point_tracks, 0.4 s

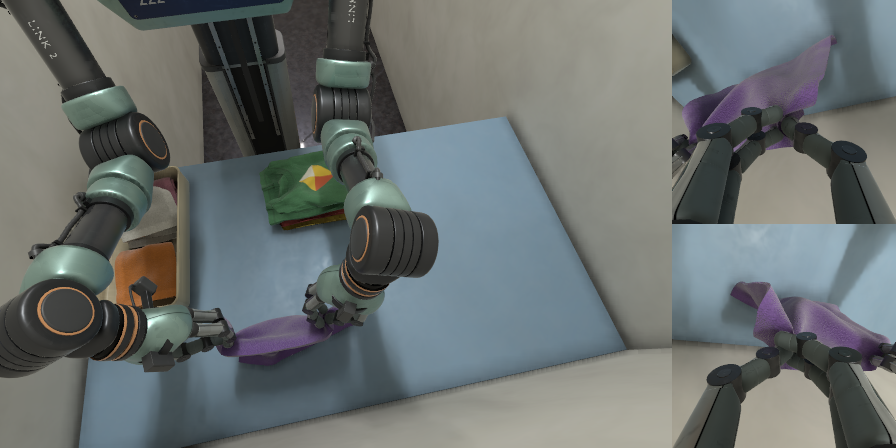R -183 179 492, 38 36 85, 78 -62 -9, 0, tips 0 0 143, 12 0 143, -12 8 147. L -14 147 505, -30 55 78, 92 38 9, 0, tips 0 6 145, 12 -9 146, -12 -7 148. Base. Camera 760, 0 -40 -92
0: (149.2, 333.4, 0.390)
1: (212.5, 341.9, 0.493)
2: (222.1, 334.2, 0.491)
3: (0.000, 0.000, 0.143)
4: (0.012, 0.000, 0.143)
5: (-0.012, 0.008, 0.147)
10: (352.2, 285.6, 0.412)
11: (332.3, 317.6, 0.506)
12: (320.7, 313.2, 0.505)
13: (0.000, 0.006, 0.145)
14: (0.012, -0.009, 0.146)
15: (-0.012, -0.007, 0.148)
base: (0.000, 0.000, 0.000)

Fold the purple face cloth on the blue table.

0: (147.2, 323.2, 0.389)
1: (210.9, 334.7, 0.491)
2: (220.8, 326.7, 0.490)
3: (0.000, 0.023, 0.127)
4: (0.012, -0.013, 0.135)
5: (-0.012, -0.017, 0.133)
10: (350.5, 275.9, 0.411)
11: (331.0, 310.5, 0.505)
12: (319.4, 306.0, 0.503)
13: (0.000, -0.023, 0.126)
14: (0.012, 0.012, 0.135)
15: (-0.012, 0.019, 0.133)
base: (-0.072, 0.000, 0.000)
